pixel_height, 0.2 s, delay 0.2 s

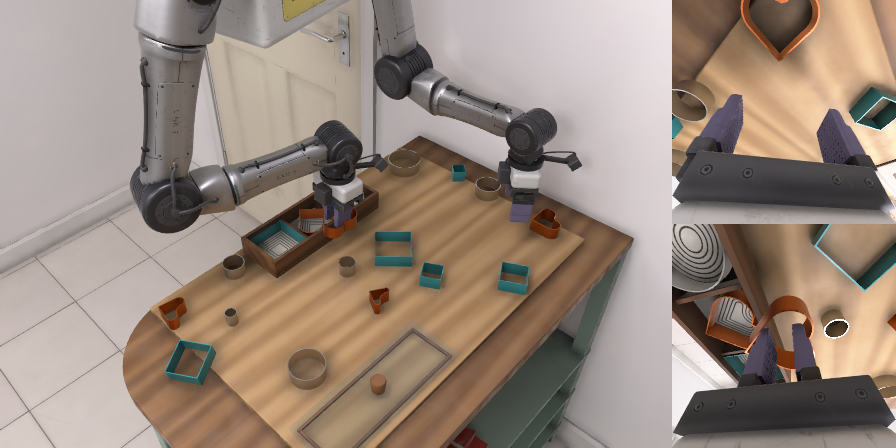R -24 825 963, -3 100 2, 66 3 -75, 21. L 353 832 997, 1 100 -2, -12 -2 -99, 82. Base. Camera 928, -2 66 75, 100 3 0

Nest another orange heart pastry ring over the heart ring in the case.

R314201098498494497502 L552200090500489499500
